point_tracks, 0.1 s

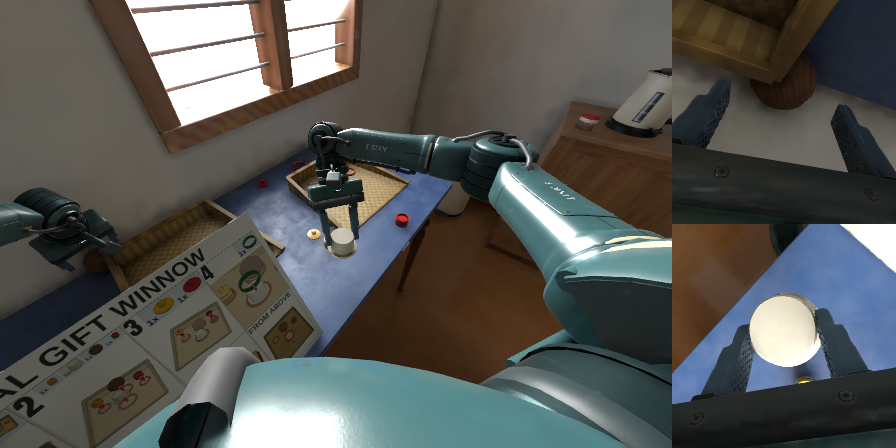R 13 28 552, 15 95 27, -95 21 -21, 52. L -579 66 588, -43 43 80, -50 63 -60, 86. Base. Camera 538, 0 -70 -71
0: (332.9, 181.9, 0.521)
1: (356.0, 232.1, 0.560)
2: (325.5, 239.1, 0.545)
10: (69.1, 230.2, 0.492)
11: (65.0, 267.0, 0.556)
12: (113.9, 235.9, 0.620)
base: (0.000, 0.000, 0.000)

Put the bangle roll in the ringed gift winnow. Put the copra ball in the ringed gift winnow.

0: (333.0, 181.8, 0.521)
1: (355.6, 232.2, 0.560)
2: (326.1, 238.9, 0.545)
10: (74.7, 235.5, 0.513)
11: (71.1, 269.6, 0.578)
12: (116.4, 239.9, 0.639)
